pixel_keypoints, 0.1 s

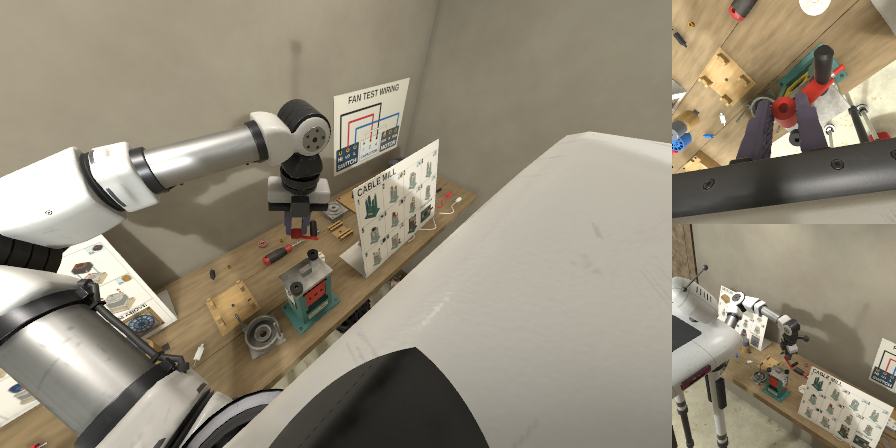R -88 9 496, -17 68 71, 97 -1 25, 23. Base. Camera 606, 0 -72 -69

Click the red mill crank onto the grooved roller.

R498450531473506526488511521 B500500500
